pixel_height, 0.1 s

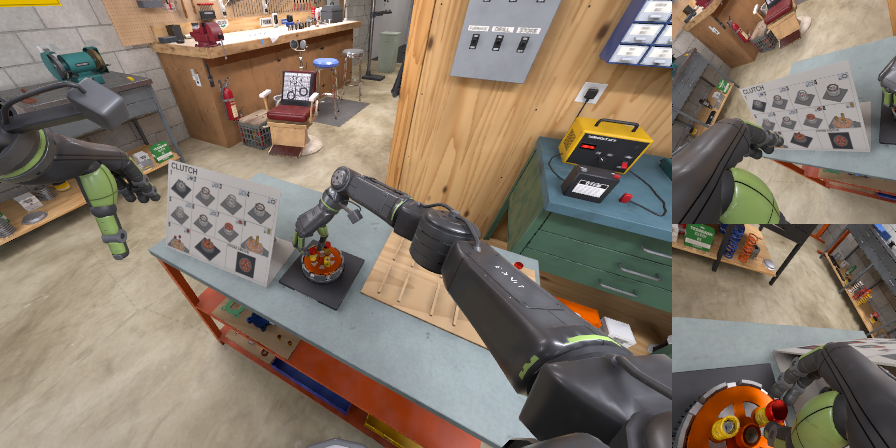R -66 544 488, 0 100 0, -94 0 -34, 23, tips 15 28 125, 24 66 126, 6 66 125, -10 41 63, -22 39 59. L -277 231 263, 1 100 0, 22 0 -97, 96, tips 15 12 123, 21 -106 124, 4 -106 125, -13 -107 122, -28 -104 102. Base. Camera 658, 0 67 74, 100 0 0

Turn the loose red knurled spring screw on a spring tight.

R312248114500502500489t500505500i500494500m500495500r500499503l501500501 L135218426
